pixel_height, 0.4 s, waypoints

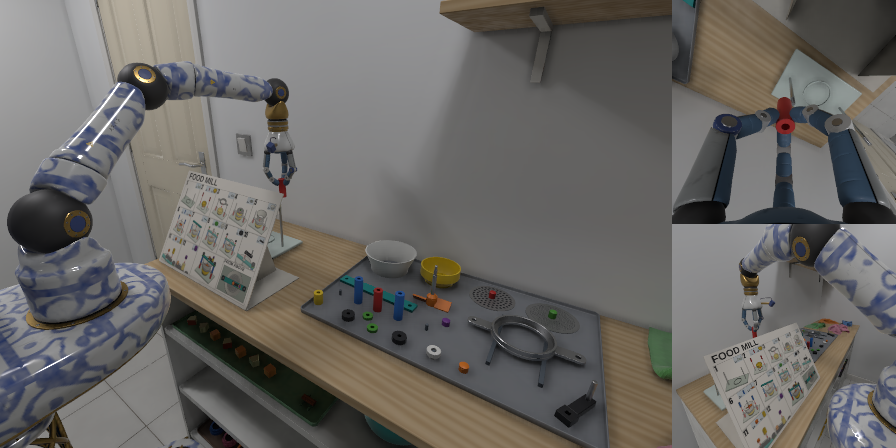R -165 258 978, 1 100 0, -82 1 58, 15, tips 0 -15 145, 14 8 146, -14 8 145. Base. Camera 504, 0 38 92, 100 0 0

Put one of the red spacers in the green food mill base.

R280180243501499500485t500511495i485492492m514493493 B500500500
